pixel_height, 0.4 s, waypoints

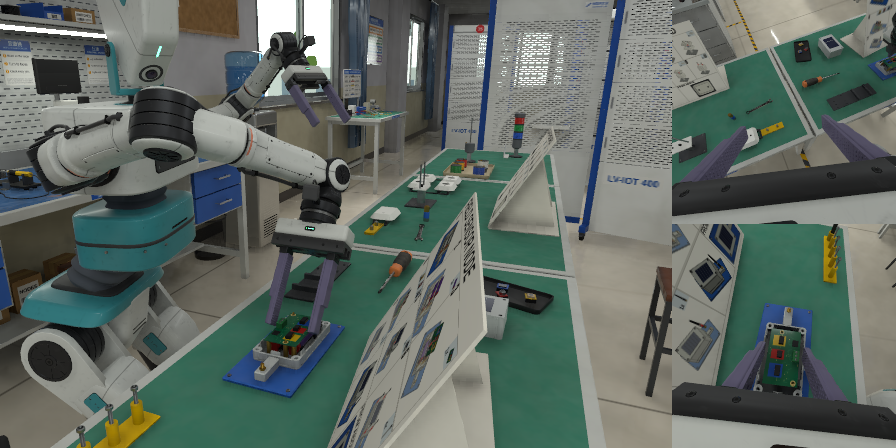R -67 380 708, -21 81 -54, -93 0 36, 64. L -14 115 1357, 51 77 -38, -60 0 -80, 128. Base. Camera 427, 0 29 96, 100 -1 0

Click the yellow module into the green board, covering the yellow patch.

R292289102 L329118313
